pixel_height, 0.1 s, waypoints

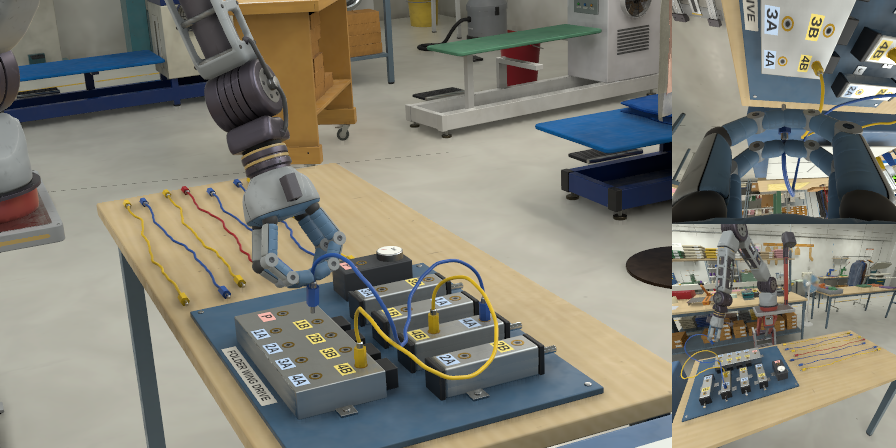R -69 487 1239, 26 90 -36, 86 -5 51, 0, tips 18 -4 131, 18 5 132, -18 7 130, -18 -8 131. Base. Camera 661, -2 31 95, 100 7 0

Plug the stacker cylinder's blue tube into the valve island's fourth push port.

R307307139487500493501t500524477i500464462m500466466r500535465 B500501500
